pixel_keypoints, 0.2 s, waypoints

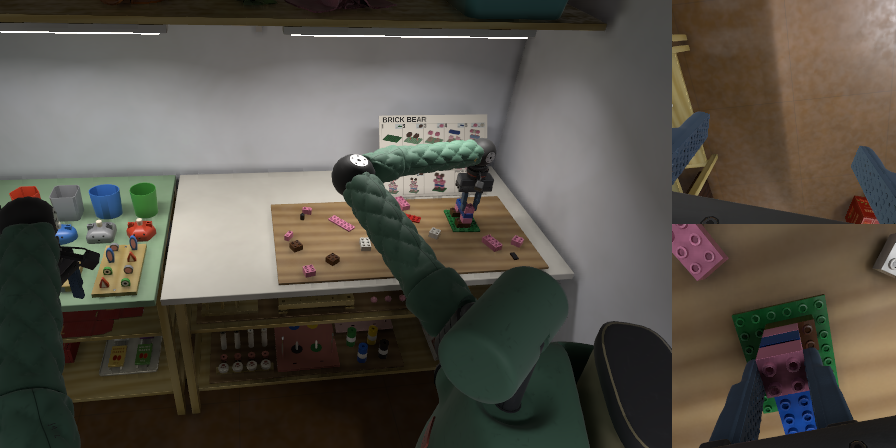R 450 -58 1808, -5 81 58, -99 2 -11, 30. L -516 168 998, -5 81 58, -18 56 -81, 110. Base. Camera 1071, 6 -81 -58

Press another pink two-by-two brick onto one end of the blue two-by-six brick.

R637430503633476501628476503 L208559500 B500500500
